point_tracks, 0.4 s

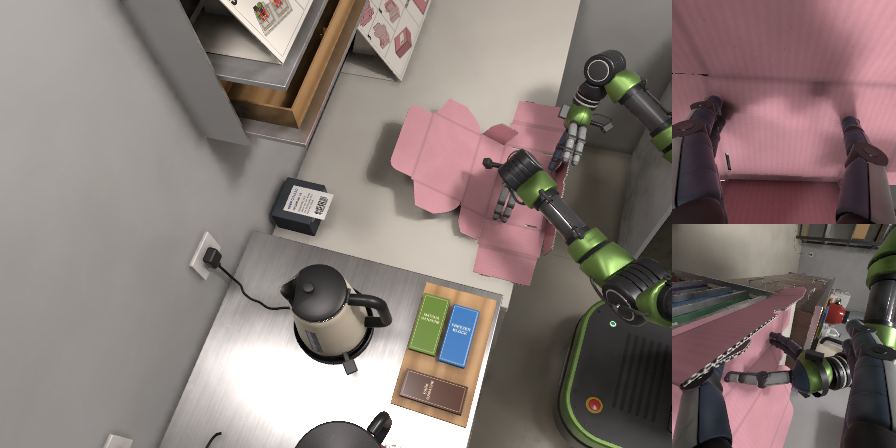R 552 -153 1444, -35 94 2, -7 -1 -100, 126, tips 0 -75 146, 12 74 147, -12 74 147. L 444 -82 1514, 7 42 90, 38 -85 37, 126, tips 0 75 146, 12 -74 147, -12 -74 146. Base. Camera 1386, -16 -44 -88
0: (577.7, 114.5, 1.441)
1: (551.6, 163.8, 1.516)
2: (570.0, 157.0, 1.371)
3: (0.000, -0.075, 0.146)
4: (0.012, 0.074, 0.147)
5: (-0.012, 0.074, 0.147)
10: (517.9, 167.6, 1.406)
11: (515.4, 168.1, 1.541)
12: (500.0, 215.3, 1.488)
13: (0.000, 0.075, 0.146)
14: (0.012, -0.074, 0.147)
15: (-0.012, -0.074, 0.146)
base: (0.000, 0.000, 0.000)

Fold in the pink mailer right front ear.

0: (574.4, 105.7, 1.450)
1: (544.2, 152.6, 1.530)
2: (557.1, 145.1, 1.386)
3: (0.000, -0.074, 0.146)
10: (517.8, 171.9, 1.416)
11: (515.9, 172.4, 1.551)
12: (499.9, 219.1, 1.497)
15: (-0.012, -0.081, 0.144)
